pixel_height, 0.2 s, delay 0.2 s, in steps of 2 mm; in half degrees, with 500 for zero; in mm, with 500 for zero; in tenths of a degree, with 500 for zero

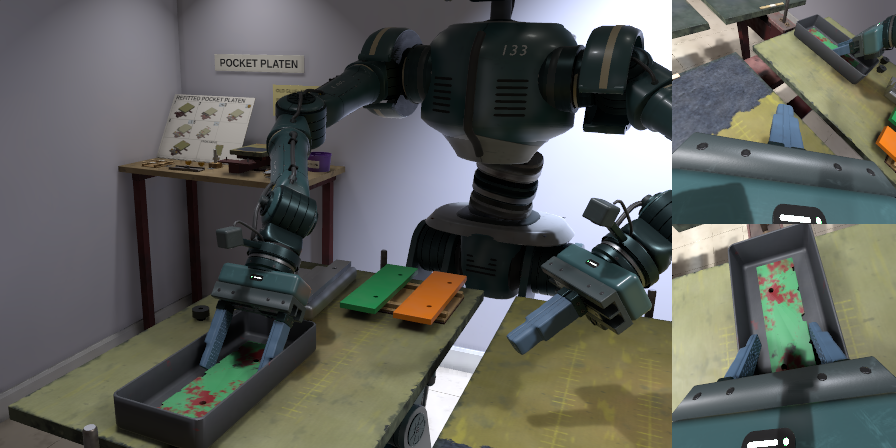R -117 371 703, -27 77 -58, -91 0 43, 68. L 202 298 631, -80 56 -19, -24 0 97, 0. Base. Camera 1271, 0 26 96, 100 -1 0

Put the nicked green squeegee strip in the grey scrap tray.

R234344463501501500500 L521339486 B500500500
